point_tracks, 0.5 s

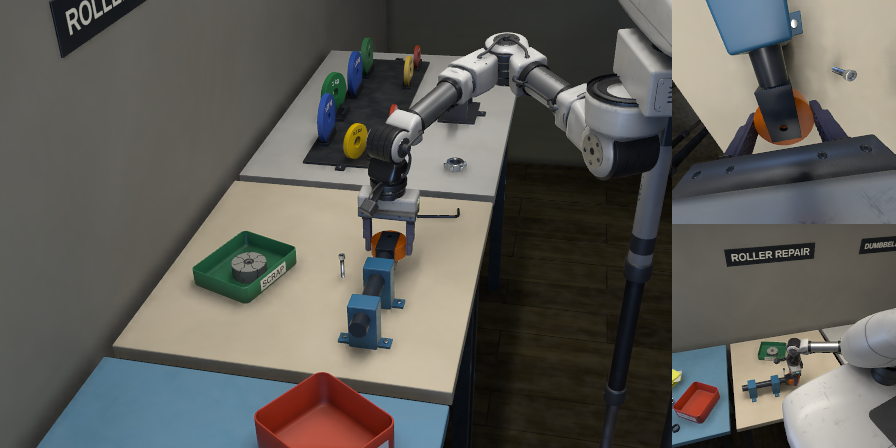R 103 43 1698, 4 85 52, -97 -10 23, 69. Base. Camera 984, -5 -86 -52
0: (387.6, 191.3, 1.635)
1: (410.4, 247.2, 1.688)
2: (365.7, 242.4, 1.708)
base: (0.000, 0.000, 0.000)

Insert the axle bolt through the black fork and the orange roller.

0: (387.6, 189.7, 1.633)
1: (415.7, 246.3, 1.683)
2: (360.5, 240.3, 1.709)
